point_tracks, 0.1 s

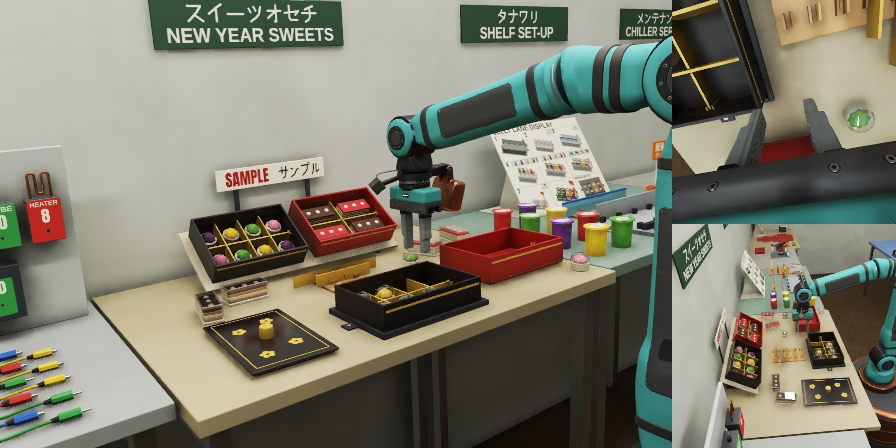R 167 43 1250, 6 98 21, -55 -14 83, 42. Camera 1246, -7 -97 -22
0: (413.6, 186.3, 1.225)
1: (425.7, 246.1, 1.225)
2: (406.2, 241.1, 1.276)

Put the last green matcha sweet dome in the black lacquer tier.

0: (408.2, 183.7, 1.303)
1: (419.6, 239.9, 1.304)
2: (401.5, 235.2, 1.354)
